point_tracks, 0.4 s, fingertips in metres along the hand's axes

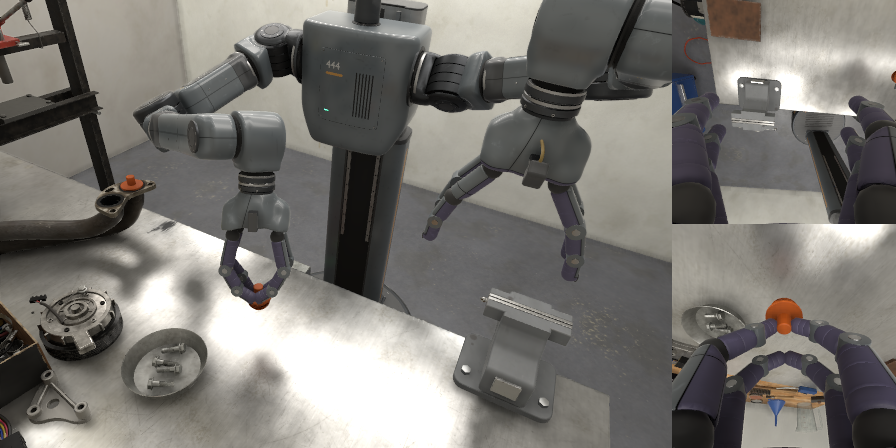R -139 116 766, -5 96 27, 100 4 6, 12, tips 22 -15 175, 22 16 175, -22 8 172, -22 -7 172. L 216 20 578, -7 81 59, -92 -27 27, 151, tips 22 88 176, 22 -88 176, -22 -88 176, -22 88 176. Camera 682, 7 -81 -59
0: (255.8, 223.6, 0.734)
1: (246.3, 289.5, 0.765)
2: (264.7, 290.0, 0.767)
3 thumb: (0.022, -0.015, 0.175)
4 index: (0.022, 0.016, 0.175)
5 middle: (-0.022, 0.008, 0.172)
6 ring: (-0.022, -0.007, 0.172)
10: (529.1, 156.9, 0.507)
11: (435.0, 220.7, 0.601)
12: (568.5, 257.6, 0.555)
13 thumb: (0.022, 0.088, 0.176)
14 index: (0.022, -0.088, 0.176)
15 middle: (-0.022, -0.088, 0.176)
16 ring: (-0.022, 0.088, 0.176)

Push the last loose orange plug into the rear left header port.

0: (216.9, 191.3, 0.754)
1: (210.1, 256.0, 0.788)
2: (221.0, 257.3, 0.787)
3 thumb: (0.022, -0.001, 0.169)
4 index: (0.022, -0.005, 0.166)
5 middle: (-0.022, -0.004, 0.167)
6 ring: (-0.022, 0.005, 0.166)
10: (529.1, 156.8, 0.507)
11: (435.1, 220.6, 0.601)
12: (568.6, 257.5, 0.555)
